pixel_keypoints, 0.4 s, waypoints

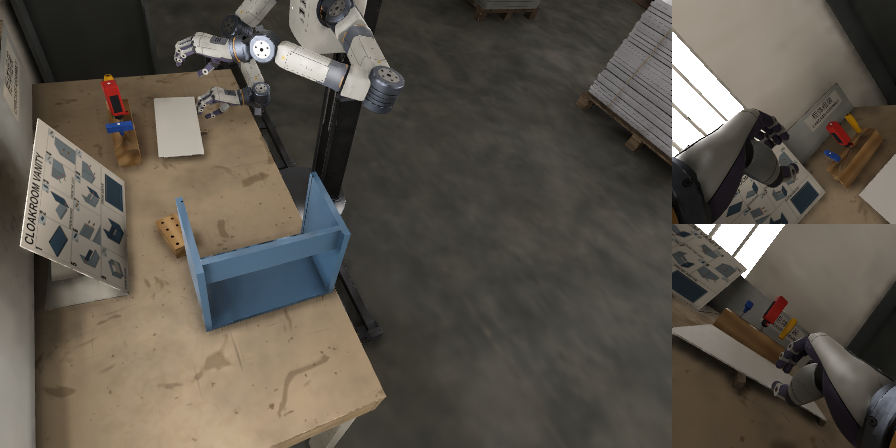R -487 -412 1522, -80 53 29, -52 -36 -77, 19, tips 15 29 124, 24 64 125, 7 64 125, -10 40 66, -21 39 59. L -390 -430 1112, -70 43 57, 71 49 50, 40, tips 15 -20 124, 21 -74 126, 4 -75 125, -12 -75 122, -27 -77 109. Base. Camera 1888, 16 -63 -76

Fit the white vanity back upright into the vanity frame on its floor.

R392308500374343503363331497t500500500i500500500m500500500r500500500l500500500 L380216498367274501345249497t500500500i500500500m500500500r500500500l500499500 B500500500
